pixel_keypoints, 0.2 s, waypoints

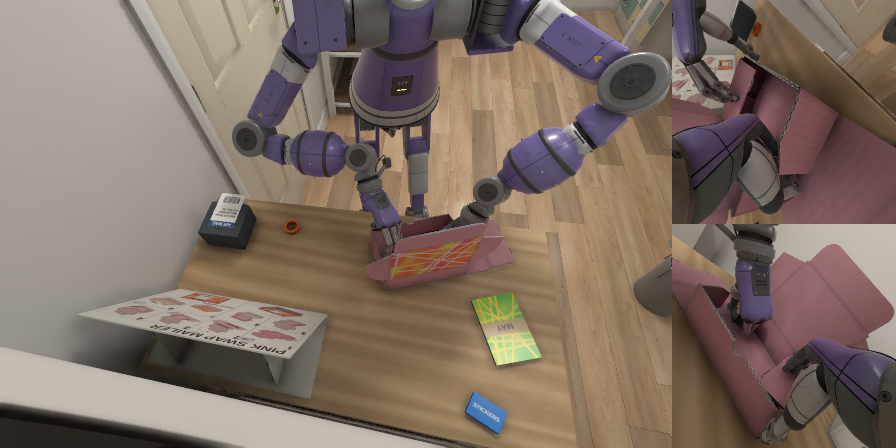R 126 40 871, 0 76 65, 50 56 -66, 82, tips 15 0 126, 21 95 126, 3 100 125, -12 94 122. L 307 101 878, 26 83 48, 96 -20 -18, 0, tips 25 -35 105, 20 -49 106, 6 -46 63, -10 -43 56. Base. Camera 828, -10 -53 -84

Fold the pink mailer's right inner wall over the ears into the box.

R546469502530508503560540504t500501500i500497500m500498500r500502500 L609502512617556511609558510t496481491i503513491m500502500r500501500 B500500500
